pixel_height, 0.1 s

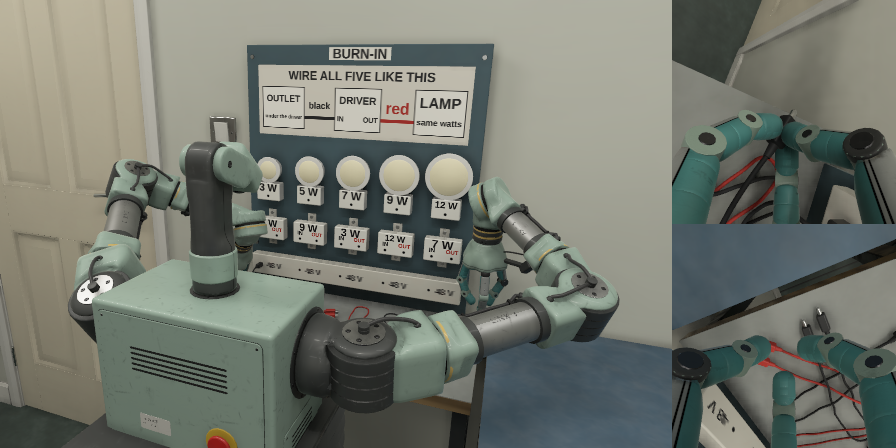R 328 450 959, 5 99 11, -95 8 -29, 24, tips 0 -20 147, 17 10 147, -17 10 147. L -298 514 1235, -40 77 49, -50 -64 58, 5, tips 0 7 143, 12 -3 145, -11 -4 145. Base. Camera 583, 1 28 96, 100 -2 0

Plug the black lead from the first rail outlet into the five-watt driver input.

R480300133500500500501t500500500i500501500m500501500 L224262114501537498501t500488493i475510483m522510485 B500500500
